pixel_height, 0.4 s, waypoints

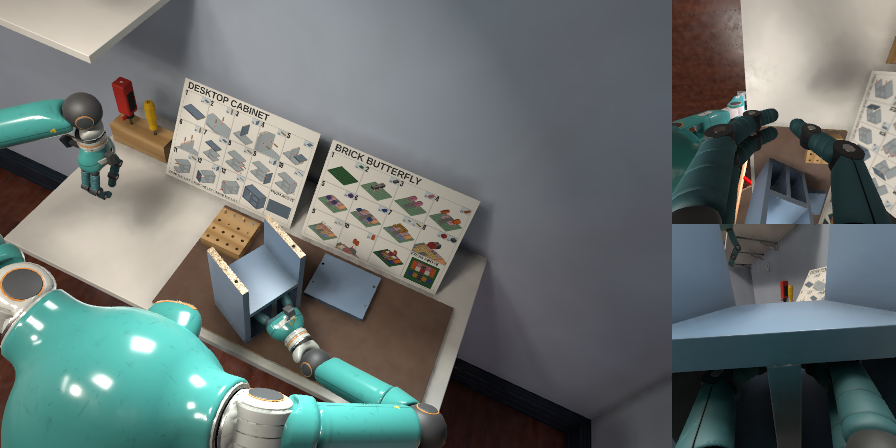R -31 1170 632, -61 0 79, 79 -1 61, 9, tips 0 -14 143, 12 12 146, -12 12 145. L -397 1012 790, -1 100 1, 39 0 92, 12, tips 0 15 145, 12 -14 146, -12 -14 146. Base. Camera 1284, 11 80 58, 99 -13 0

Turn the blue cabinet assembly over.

R258290110500500500491t500524487i500481491m500482491 L106186271500500500501t500500500i500500500m500500500 B500500500
